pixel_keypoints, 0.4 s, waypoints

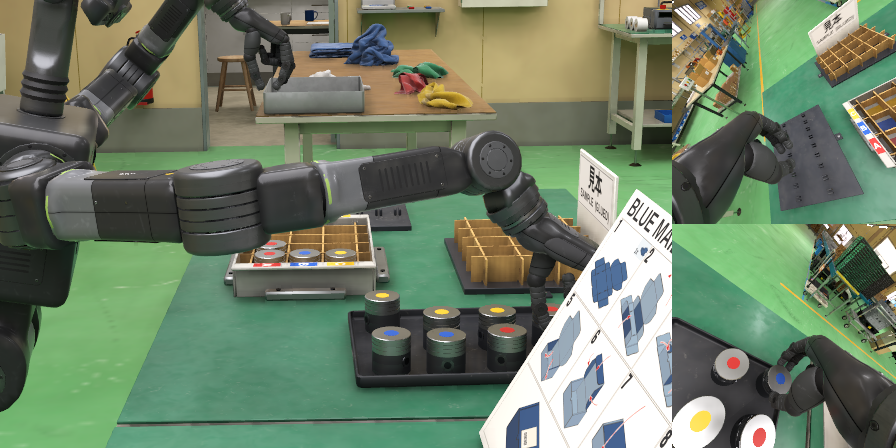R 281 114 1230, 4 97 25, 100 -2 -9, 41, tips 15 18 124, 24 74 126, 6 73 125, -10 40 62, -21 40 56. L -122 -257 1869, 1 97 25, -99 6 -16, 13, tips 15 -32 124, 23 -61 125, 6 -61 125, -10 -40 65, -21 -39 60. Base. Camera 486, -2 -97 -26

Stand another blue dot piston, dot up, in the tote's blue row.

R709419512689563511726563513t501510499i499494499m500494498r500501496l500501497 L430188501t500499500i500500500m500500500r500500501l500500499 B500500500
